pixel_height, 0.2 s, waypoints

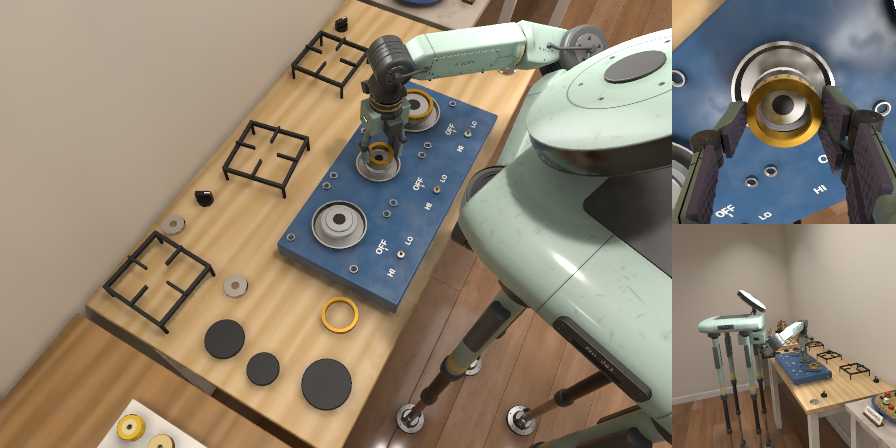R 92 863 680, 0 100 0, 91 0 41, 58. Base. Camera 983, 0 87 50, 100 0 0

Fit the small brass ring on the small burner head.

R379150119500500500495 B500500500
